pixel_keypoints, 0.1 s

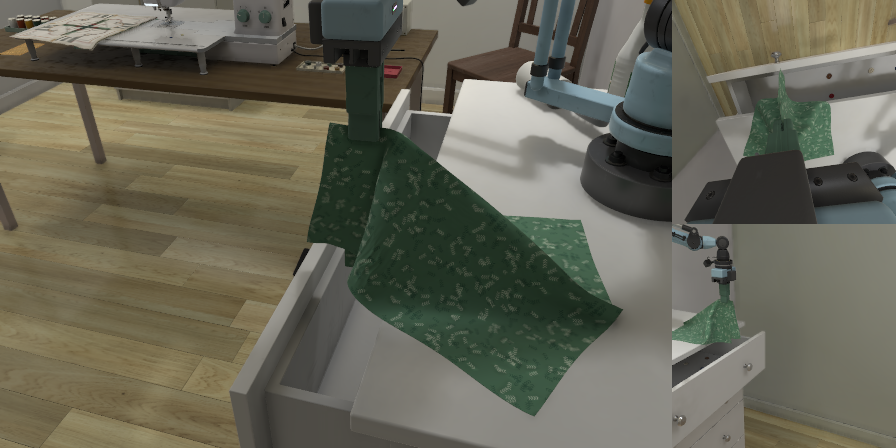R 28 -95 538, 3 83 56, 27 -55 79, 2. Camera 1332, -3 -83 -56

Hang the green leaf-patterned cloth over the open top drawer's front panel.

R474143528477339528483329521
